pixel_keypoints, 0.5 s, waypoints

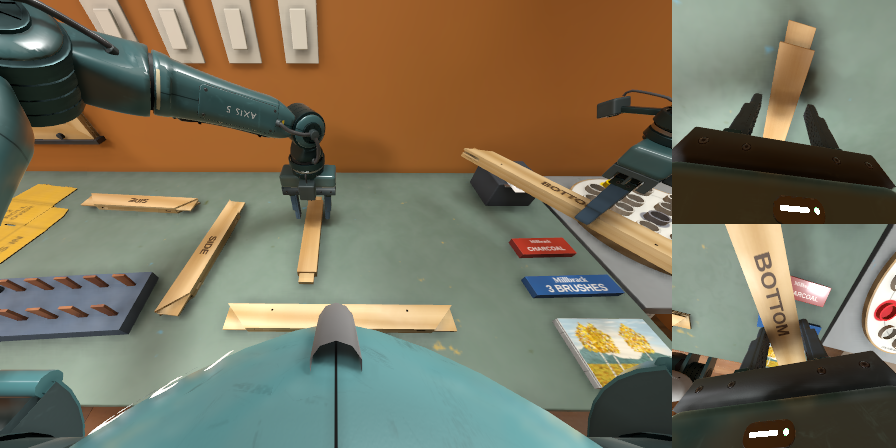R 432 -23 373, 1 68 74, 87 -37 33, 42. L -55 -27 539, 1 68 73, 100 1 -2, 59. Base. Head 0 47. Camera 1217, 0 -68 -73

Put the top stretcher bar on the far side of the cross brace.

R837376498749486503764469494 L468433306494519304457494374 B500500500
